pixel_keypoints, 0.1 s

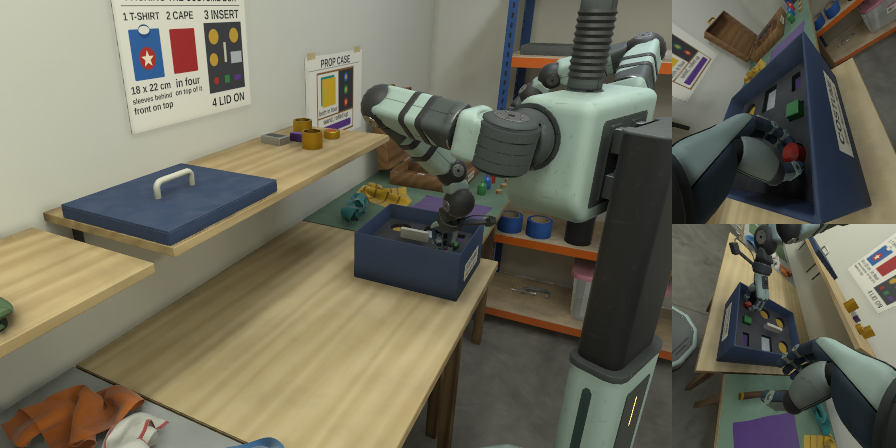R 467 -183 1493, 0 92 39, -93 14 -33, 35, tips 12 15 104, 17 63 106, 3 63 105, -11 64 102. L 281 75 1339, 0 92 38, 12 38 -92, 22, tips 13 -21 105, 20 -57 106, 5 -56 106, -9 -36 47. Base. Camera 693, 0 -92 -39

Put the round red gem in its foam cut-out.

R665341500668402500652405500t500500500i500500500m500500500r500500500 L611477500610548497604536503t500500500i500500500m500500500r500500500 B500500500
